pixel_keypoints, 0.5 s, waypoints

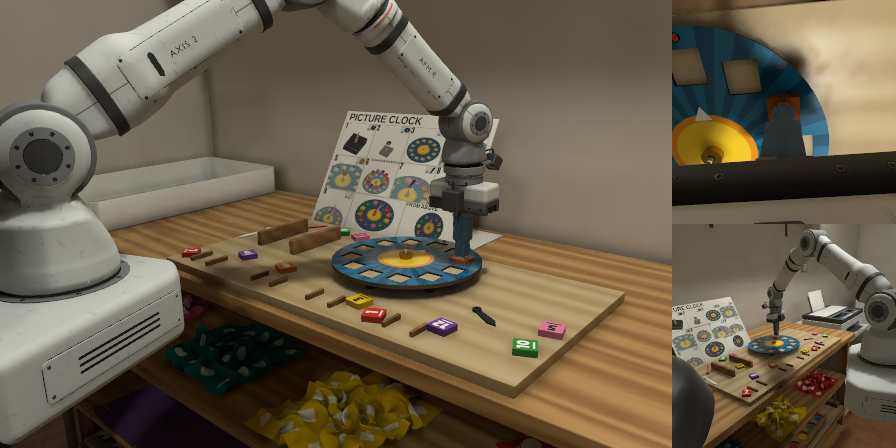R 224 44 1062, 4 96 28, 74 16 -66, 0. Base. Camera 1201, -3 -96 -27

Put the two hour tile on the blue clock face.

R626446503620544503629547503 B500500500
